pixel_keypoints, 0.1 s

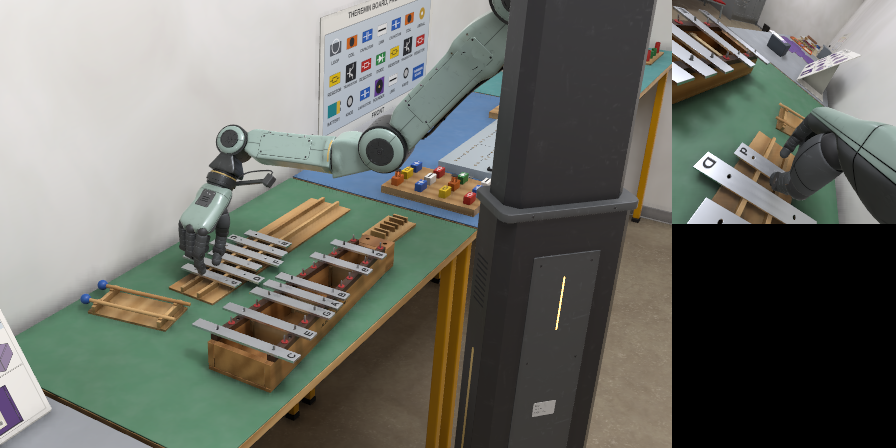R -272 83 1944, -4 90 42, -53 34 -78, 15, tips 20 33 149, 20 81 151, 8 52 89, -13 48 80. Base. Camera 994, 3 -90 -44

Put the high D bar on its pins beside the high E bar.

R373486503378557501370565504t500500500i500500500m500500500r500500500 B500500500
